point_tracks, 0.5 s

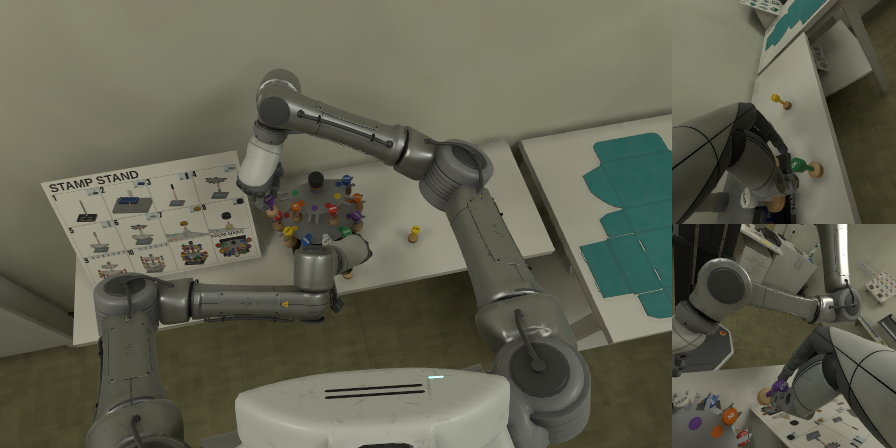R -139 -51 993, 0 43 90, -48 79 -38, 7, tips 16 34 134, 17 65 136, 7 48 68, -11 46 60. L 29 93 1133, -13 25 96, -83 50 -25, 19, tips 14 -26 134, 16 -76 136, 7 -46 79, -11 -44 71. Base. Camera 1144, 0 -44 -90
0: (260.1, 167.3, 0.885)
1: (271.5, 193.6, 0.998)
2: (264.6, 203.5, 0.988)
3: (0.016, 0.034, 0.134)
4: (0.017, 0.065, 0.136)
5: (0.007, 0.048, 0.068)
6: (-0.011, 0.046, 0.060)
10: (356.3, 252.5, 1.018)
11: (340.6, 266.7, 1.128)
12: (354.2, 258.0, 1.137)
13: (0.014, -0.026, 0.134)
14: (0.016, -0.076, 0.136)
15: (0.007, -0.046, 0.079)
16: (-0.011, -0.044, 0.071)
base: (0.000, 0.000, 0.000)

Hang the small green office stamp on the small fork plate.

0: (296.6, 192.7, 0.920)
1: (302.7, 216.9, 1.031)
2: (298.3, 224.4, 1.023)
3: (0.017, 0.045, 0.131)
4: (0.019, 0.054, 0.132)
6: (-0.011, 0.046, 0.061)
10: (356.5, 252.5, 1.018)
11: (340.7, 266.7, 1.128)
12: (354.4, 258.0, 1.138)
15: (0.007, -0.047, 0.080)
